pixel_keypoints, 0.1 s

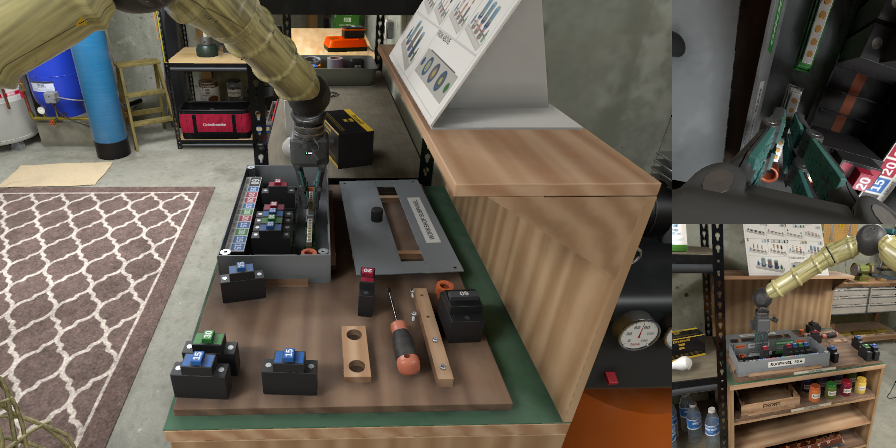R -56 -60 1098, -1 86 50, -100 1 -2, 9. Camera 558, 1 -86 -50

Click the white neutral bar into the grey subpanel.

R473389503479463503470463503
